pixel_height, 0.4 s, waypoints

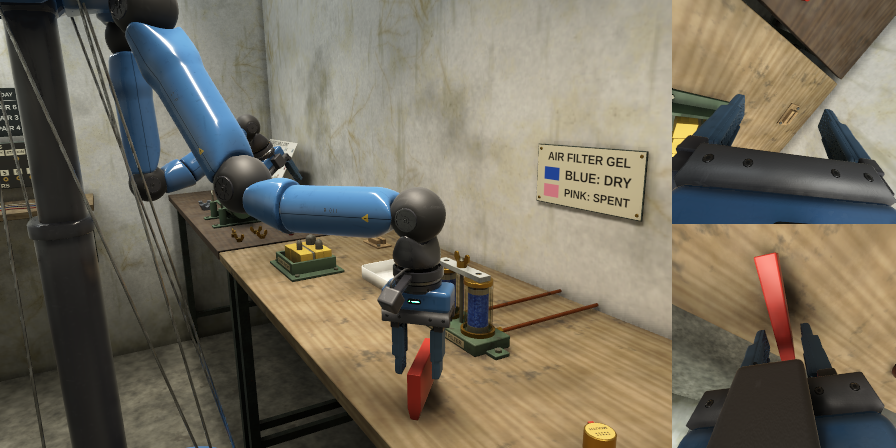R 103 380 695, 0 100 0, 93 0 -36, 42. L -161 255 1601, 44 85 29, 54 -51 67, 94. Base. Camera 451, -1 23 97, 100 5 0

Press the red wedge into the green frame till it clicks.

R417365069500500500460 L287186196 B500500500
